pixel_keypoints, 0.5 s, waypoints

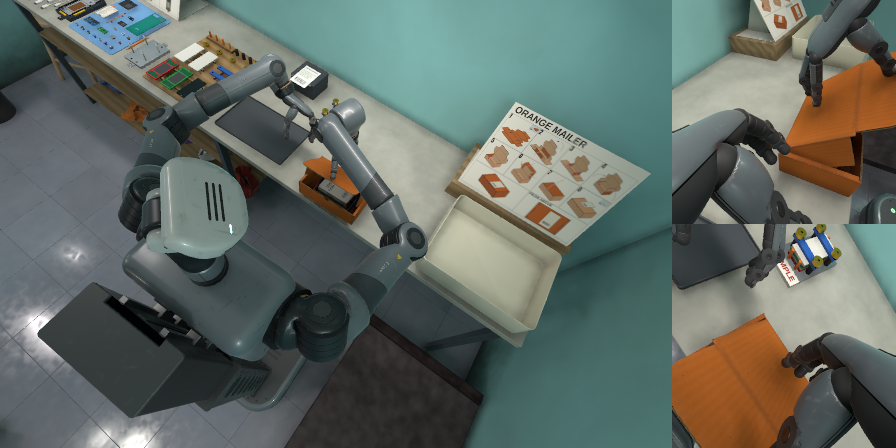R 3 -176 985, -17 82 55, 20 -52 83, 96, tips 17 -12 121, 29 105 124, 6 107 125, -18 108 121. L -124 -296 1048, -17 85 49, -96 -3 -27, 66, tips 16 -5 124, 27 -88 125, 6 -88 125, -16 -88 121. Base. Camera 1775, 10 -44 -89

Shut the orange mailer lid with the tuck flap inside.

R499393490488454537500418507t501503501i500501500m500500500r500500500 L475316563463366482489373527t501514500i501487500m500486500r499486500 B500500500
